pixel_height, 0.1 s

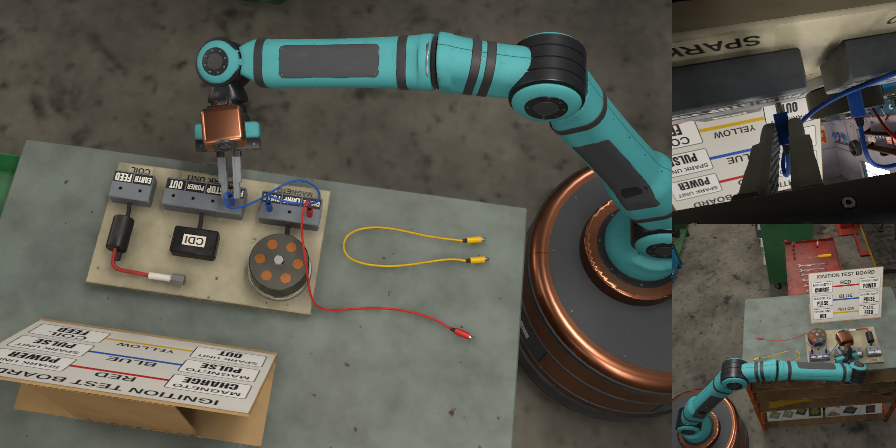R -166 1357 633, 5 44 -90, 100 0 5, 10. Base. Camera 1436, 1 92 39, 100 -1 0

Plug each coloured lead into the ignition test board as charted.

R230194068500500500490 B500500500
